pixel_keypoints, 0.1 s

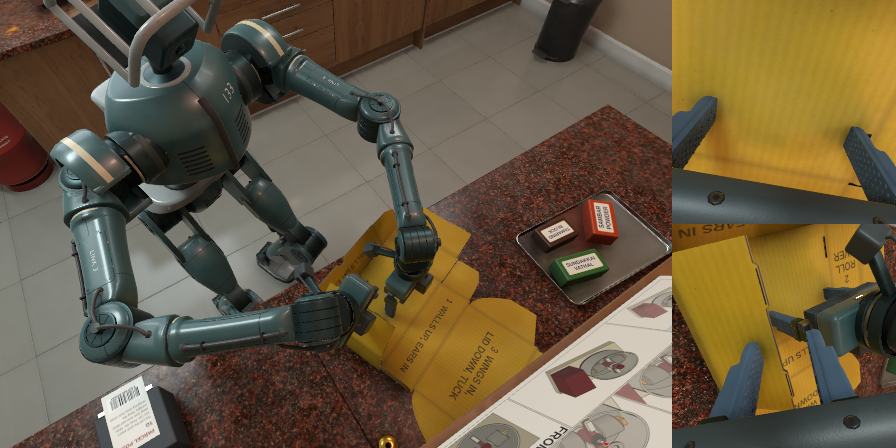R 53 147 740, 38 9 92, 49 -86 -12, 36. L 151 151 891, 5 55 83, 62 -67 41, 103. Base. Camera 849, -5 -55 -84

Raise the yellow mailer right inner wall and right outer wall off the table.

R500661456512676461532632468 L573570522583576521551640518 B500500500
